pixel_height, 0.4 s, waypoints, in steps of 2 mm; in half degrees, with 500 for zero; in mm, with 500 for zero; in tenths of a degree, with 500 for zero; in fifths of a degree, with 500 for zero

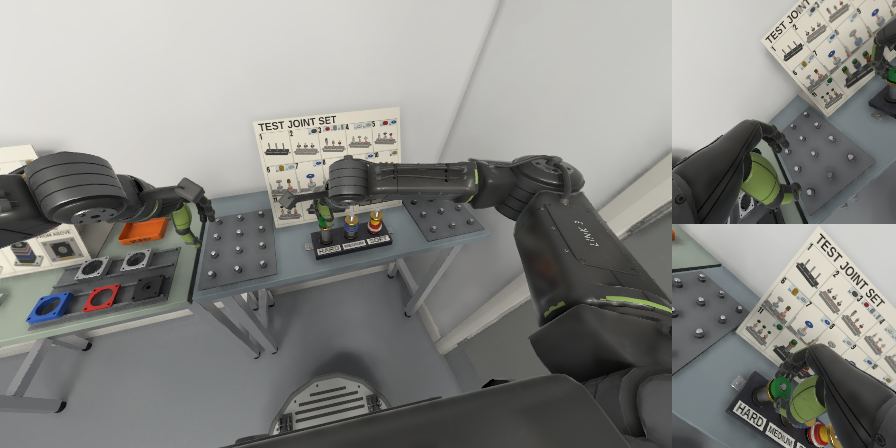R -27 425 392, 0 100 0, -32 0 95, 23, tips 11 28 124, 25 65 125, 6 67 125, -10 40 58, -21 41 52. L -280 357 305, 1 100 1, 9 1 -100, 53, tips 15 -13 124, 24 -81 126, 6 -81 125, -10 -40 66, -21 -39 59. Base. Head -10 48. Camera 1326, 0 75 67, 100 0 0

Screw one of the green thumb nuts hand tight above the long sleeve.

R325219451500531499484t511531488i497484495m499483493r499501499l500501499 L201228484500500500501t500500500i500500500m500500500r500500500l500500500 B500500500
